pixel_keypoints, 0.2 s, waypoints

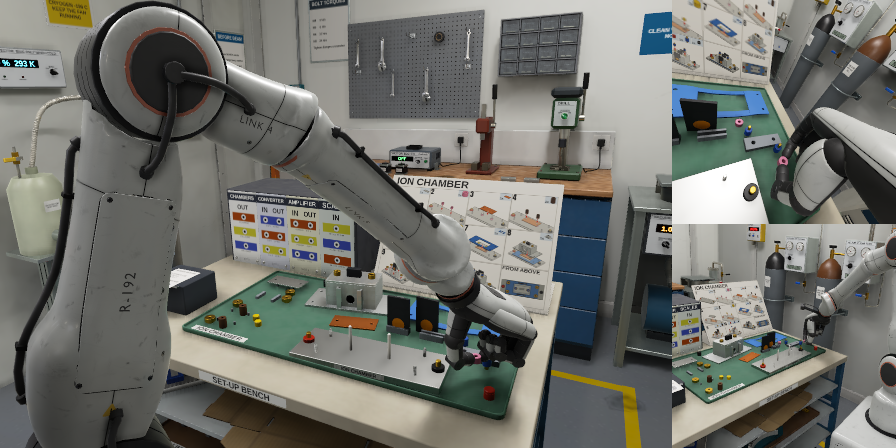R 245 243 808, -2 90 43, 94 -13 31, 3, tips 24 48 154, 26 83 156, 9 62 96, -14 58 87, -30 58 78. Base. Camera 491, -3 -96 -27

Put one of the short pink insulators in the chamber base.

R642601500626690500634686499t500501499i500498499m500500500r500500500l500500500
